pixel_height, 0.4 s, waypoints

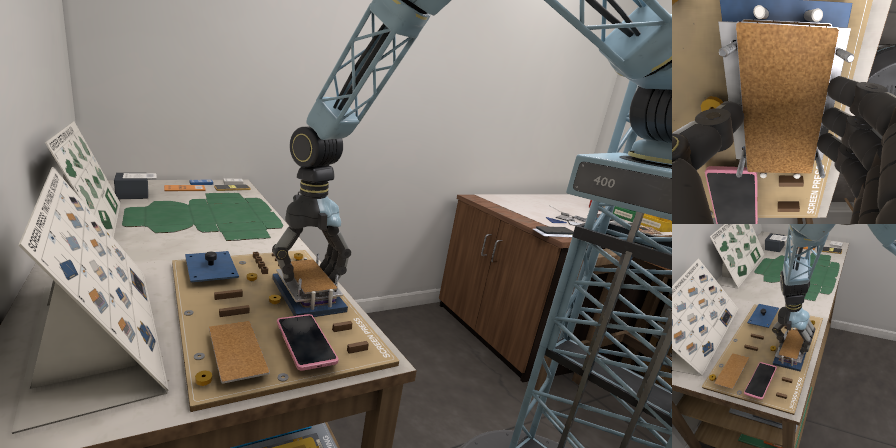R -22 398 830, 2 100 1, 92 -2 39, 72, tips 0 -49 176, 30 46 178, 0 46 178, -30 46 178. Camera 472, 3 32 95, 100 -9 0

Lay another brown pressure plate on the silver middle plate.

R309270071500500500485t500506499i500497500m500497500r500497500
